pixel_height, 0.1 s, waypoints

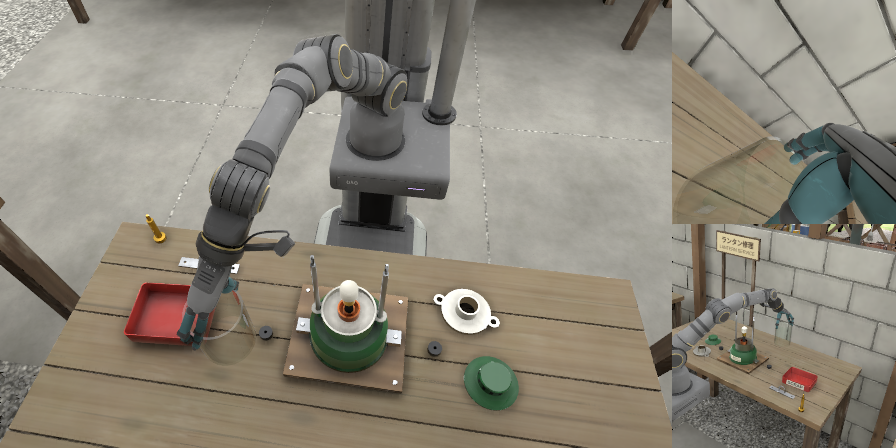R -198 618 294, -15 99 6, -46 -1 -89, 81, tips 13 -14 102, 18 90 104, 3 85 106. Base. Camera 868, -2 80 60, 100 2 0

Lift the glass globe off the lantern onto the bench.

R213332182500501500492t498513503i499488503m500493500 B500500500
